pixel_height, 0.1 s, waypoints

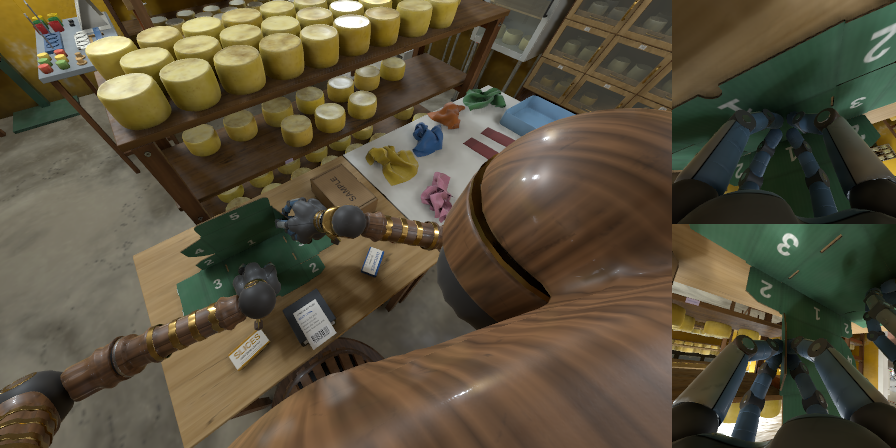R -163 659 443, -69 59 42, -71 -45 -53, 4, tips 0 -13 178, 11 1 179, 0 11 178, -12 -2 178. L -264 794 304, -31 81 50, -65 21 -73, 17, tips 0 19 180, 15 0 178, 0 -17 179, -18 0 179. Base. Camera 819, 0 84 55, 100 0 0

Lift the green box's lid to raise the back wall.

R294234128523498489496t501508496i483496490m500487492r511506494 L257278014500500500503t500501501i551504512m500499500r501500500 B500501500
